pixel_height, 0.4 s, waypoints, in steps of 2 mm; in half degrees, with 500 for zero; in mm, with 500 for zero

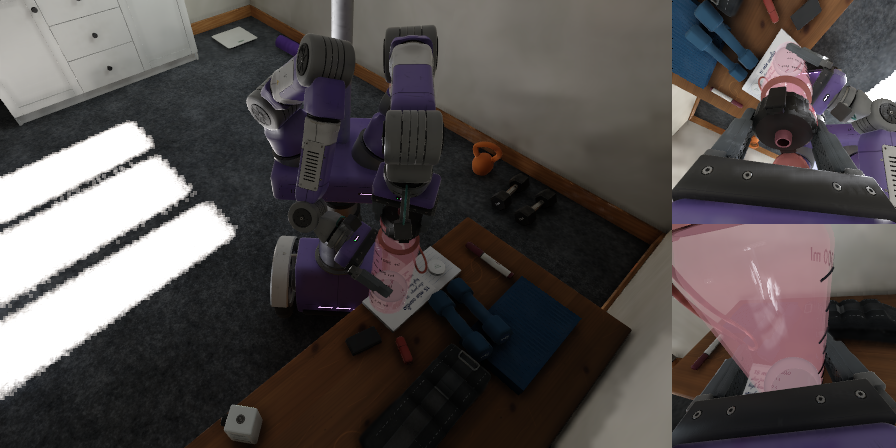R 123 714 470, 82 31 -48, -50 0 -86, 87. L 116 539 474, 9 96 25, -94 0 34, 72. Camera 1691, 0 76 65, 100 0 0

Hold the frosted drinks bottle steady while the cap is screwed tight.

R394272489500500500490 L401216575500500500490
